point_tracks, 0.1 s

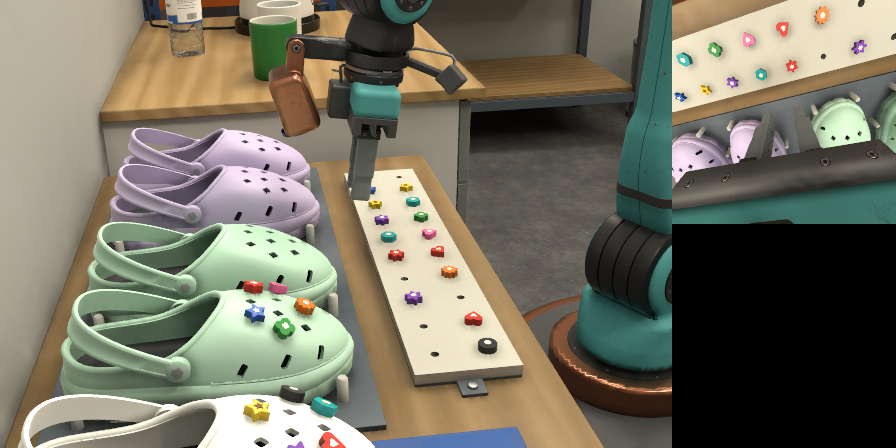R 26 -46 948, -11 91 40, 9 41 -91, 27. Camera 446, -3 -91 -41
0: (371.8, 77.9, 0.900)
1: (355.9, 174.8, 0.969)
2: (360.5, 190.0, 0.927)

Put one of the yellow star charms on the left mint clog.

0: (370.6, 74.1, 0.977)
1: (365.4, 164.2, 1.048)
2: (369.7, 177.9, 1.006)
